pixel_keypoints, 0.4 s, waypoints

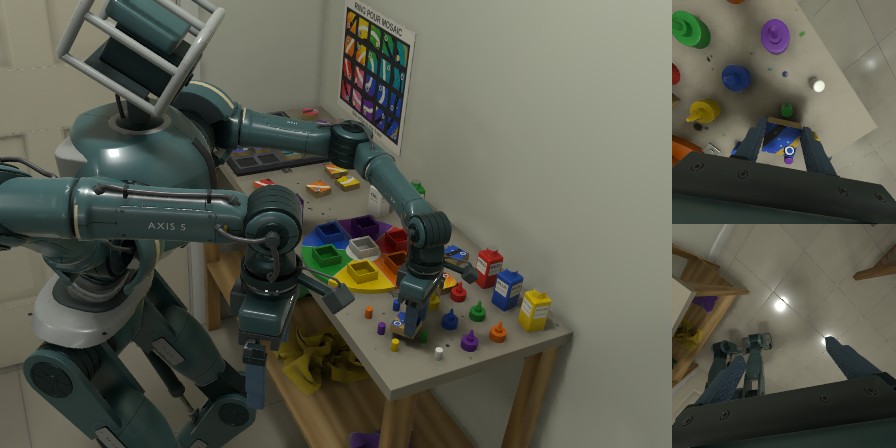R -82 172 889, -7 84 53, -17 51 -84, 110. L 153 187 1388, -7 85 52, -46 44 -77, 47. Base. Camera 923, 7 -84 -53

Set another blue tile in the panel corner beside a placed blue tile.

R435591500 L580531500566620502578597498 B500500500
